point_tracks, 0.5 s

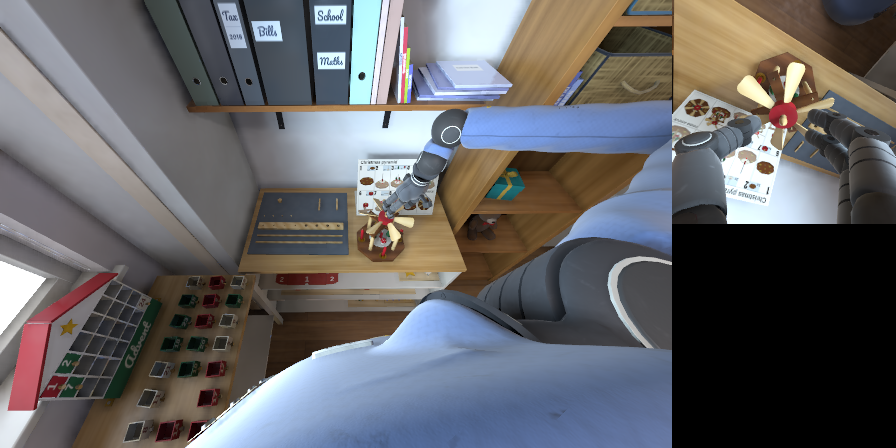R 244 -60 861, -8 43 90, -91 33 -25, 60, tips 0 -42 177, 15 40 178, -15 40 178. Base. Head -23 53. Camera 975, 0 -60 -80
0: (410.6, 189.7, 0.754)
1: (407.1, 204.1, 0.871)
2: (389.7, 210.6, 0.852)
3: (0.000, -0.042, 0.177)
4: (0.015, 0.040, 0.178)
5: (-0.015, 0.040, 0.178)
base: (0.000, 0.000, 0.000)
head: (-0.403, 0.926)

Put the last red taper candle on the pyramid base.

done
